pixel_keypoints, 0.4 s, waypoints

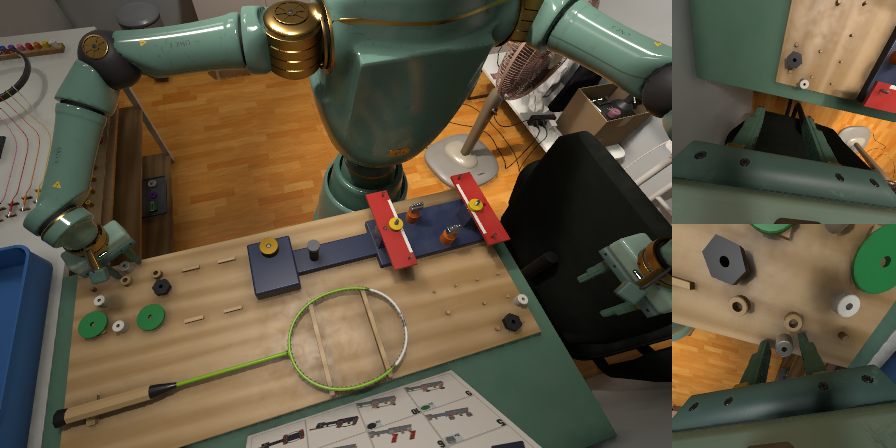R -478 96 738, -3 49 87, -69 62 -37, 39. L 460 122 569, -3 49 87, -27 -84 47, 53. Base. Camera 733, 3 -49 -87

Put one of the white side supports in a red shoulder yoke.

R257527499294558490286567509 L821564500 B500500500
